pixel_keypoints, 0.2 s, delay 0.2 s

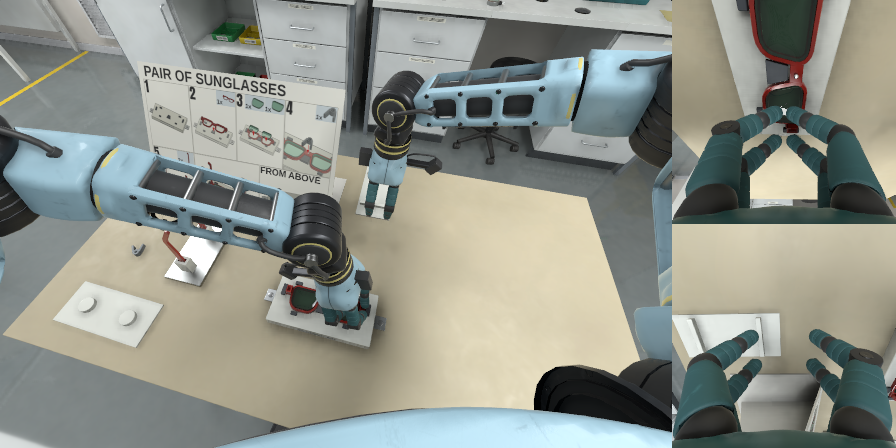R 95 -51 602, 0 58 81, -24 79 -56, 52, tips 19 -34 131, 19 34 131, -19 34 131, -19 -34 131. L 29 144 498, 25 62 75, 25 -79 57, 3, tips 18 10 130, 19 -9 129, -19 -10 130, -19 11 131. Base. Camera 536, 0 -58 -81

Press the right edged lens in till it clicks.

R552395502546442505541483499t500500500i500500500m500500500r500500500 L499577527516619518514633524t500490496i500516493m500518491r500482491 B500500500
